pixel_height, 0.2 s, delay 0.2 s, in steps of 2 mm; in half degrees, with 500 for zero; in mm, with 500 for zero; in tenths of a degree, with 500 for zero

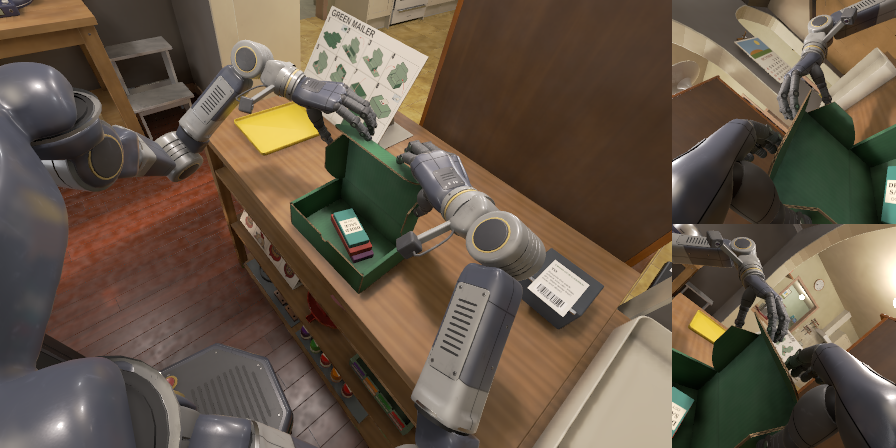R 167 397 423, -3 80 60, -31 -58 76, 85, tips 15 -3 124, 21 97 126, 4 97 125, -12 97 122, -27 98 106. L 54 397 553, 59 80 -12, -69 58 44, 85, tips 15 3 124, 21 -97 125, 4 -97 125, -13 -98 121, -27 -94 107. Base. Camera 1485, 6 77 63, 100 -7 0

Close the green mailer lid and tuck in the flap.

R399192538500500500499t500500500i500500500m500500500r500500500l500500500 L340146539500500500499t500499500i500500500m500500500r500500500l499496499 B500500500
